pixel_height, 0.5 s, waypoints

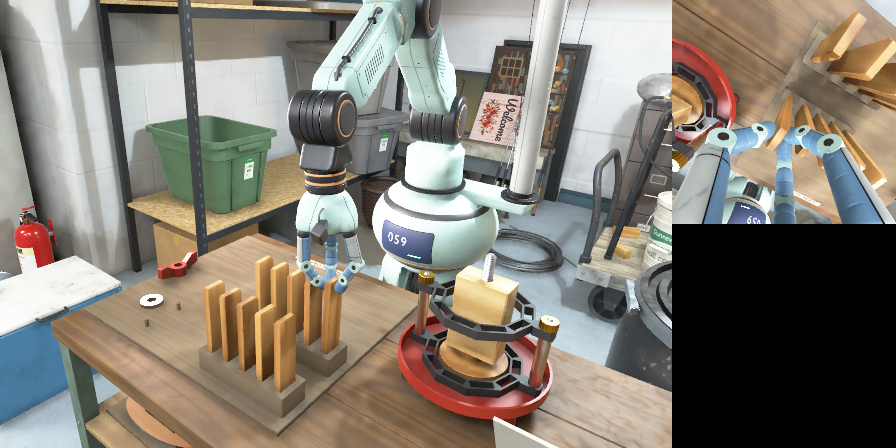R 5 383 666, 7 100 -5, -81 8 58, 6, tips 0 -18 146, 4 5 145, -7 5 144. Base. Camera 549, 2 39 92, 100 -4 0

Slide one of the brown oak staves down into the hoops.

R364228262500500500494t500515493i485488488m513492491 B500500500
